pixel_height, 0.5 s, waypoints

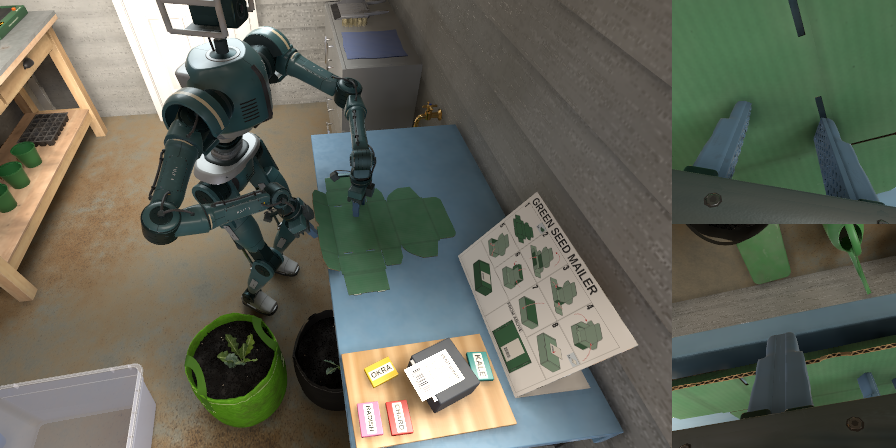R -70 939 770, 46 88 7, -15 0 99, 0. L 76 960 902, 0 100 0, 37 0 93, 50. Base. Camera 975, 0 76 65, 100 0 0

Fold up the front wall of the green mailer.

R333223069499498500500 L358209003499501502499 B500500500
